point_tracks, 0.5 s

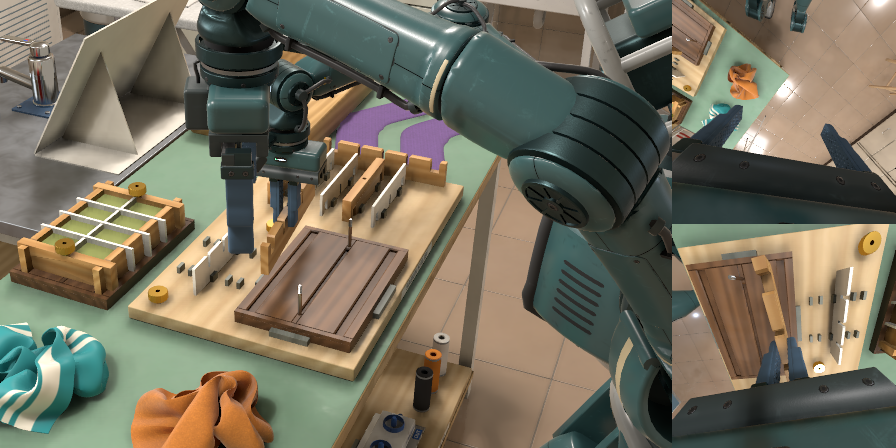R -75 -12 1407, -3 85 52, -97 -16 20, 11. L -82 -19 835, -3 85 52, 5 52 -85, 110. Base. Camera 867, 3 -85 -52
0: (284.5, 142.6, 1.344)
1: (294.6, 216.8, 1.404)
2: (274.5, 213.5, 1.410)
10: (238.8, 74.0, 0.773)
11: (239.7, 241.1, 0.780)
12: (244.1, 166.7, 0.891)
base: (0.000, 0.000, 0.000)

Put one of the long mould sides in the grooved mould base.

0: (278.5, 175.4, 1.360)
1: (284.9, 247.3, 1.419)
2: (272.8, 244.4, 1.425)
10: (238.7, 74.1, 0.773)
11: (239.7, 241.2, 0.780)
12: (244.1, 166.8, 0.891)
